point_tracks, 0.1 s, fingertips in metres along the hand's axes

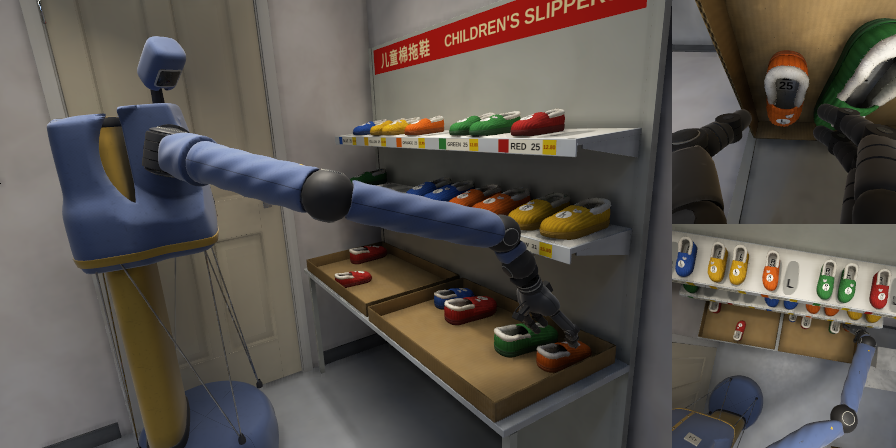R 590 293 1115, 54 75 38, -37 -20 91, 81, tips 0 -53 177, 15 51 178, -15 50 178. Base. Camera 729, -9 -96 -26
0: (537.9, 301.3, 1.069)
1: (570.1, 339.7, 1.069)
2: (538.2, 323.5, 1.161)
3 thumb: (0.000, -0.053, 0.177)
4 index: (0.015, 0.051, 0.178)
5 middle: (-0.015, 0.050, 0.178)
base: (0.000, 0.000, 0.000)

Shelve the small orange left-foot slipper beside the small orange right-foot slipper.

0: (537.9, 301.2, 1.069)
1: (568.7, 339.0, 1.073)
2: (539.4, 324.1, 1.157)
3 thumb: (0.000, -0.048, 0.177)
4 index: (0.015, 0.046, 0.178)
5 middle: (-0.015, 0.045, 0.178)
